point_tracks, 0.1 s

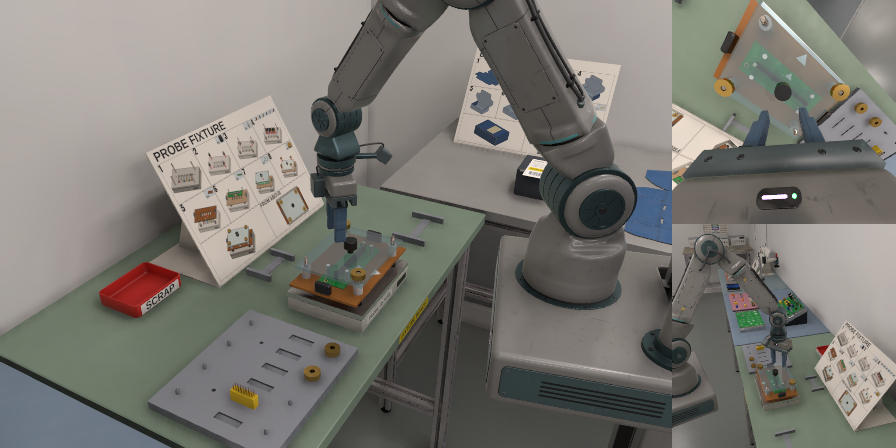R 0 9 1171, 0 88 48, 26 46 -85, 42. Base. Camera 725, 0 -88 -48
0: (335.3, 169.3, 1.114)
1: (331.1, 220.2, 1.198)
2: (339.6, 235.9, 1.145)
base: (0.000, 0.000, 0.000)

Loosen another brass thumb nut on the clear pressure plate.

0: (340.0, 154.7, 1.168)
1: (344.3, 204.1, 1.253)
2: (336.0, 218.5, 1.200)
